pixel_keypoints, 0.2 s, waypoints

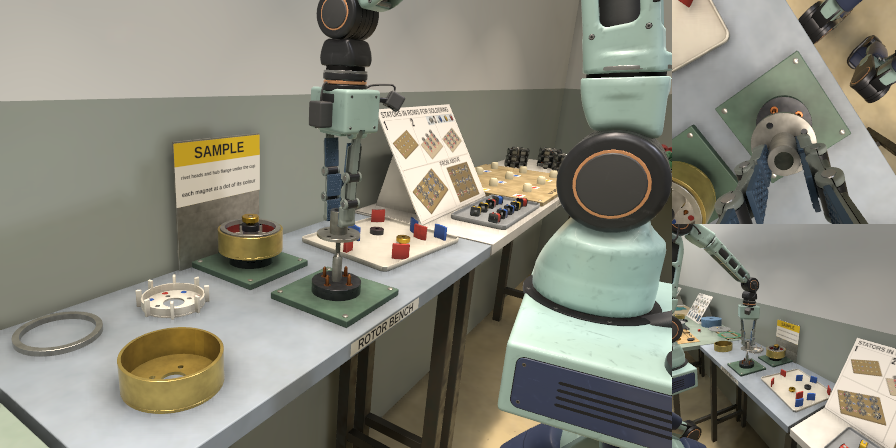R 5 -21 789, -4 96 29, 56 27 -78, 27. Base. Camera 358, 4 -96 -29

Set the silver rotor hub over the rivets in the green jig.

R505383508495493502508502513 B500500500
